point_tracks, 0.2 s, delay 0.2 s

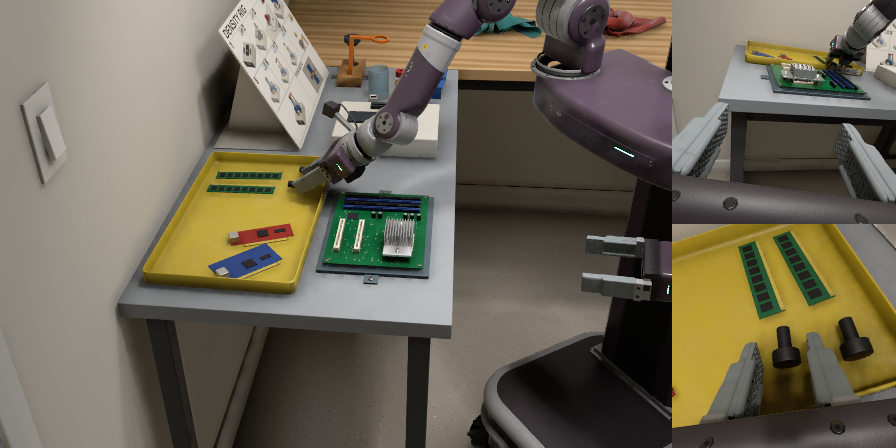R -59 -86 1532, -74 40 55, 30 -53 79, 40. L 392 60 1213, -94 -9 32, 32 -51 80, 94. Base. Camera 1609, -3 -83 -55
0: (351.1, 150.7, 1.466)
1: (299.4, 186.2, 1.508)
2: (309.8, 171.0, 1.556)
10: (675.6, 270.9, 1.175)
11: (593.1, 242.4, 1.259)
12: (588.7, 283.7, 1.168)
base: (0.000, 0.000, 0.000)

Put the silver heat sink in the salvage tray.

0: (352.9, 140.7, 1.449)
1: (302.1, 178.9, 1.492)
2: (311.7, 163.2, 1.539)
10: (675.5, 270.9, 1.175)
11: (592.9, 242.4, 1.259)
12: (588.6, 283.7, 1.168)
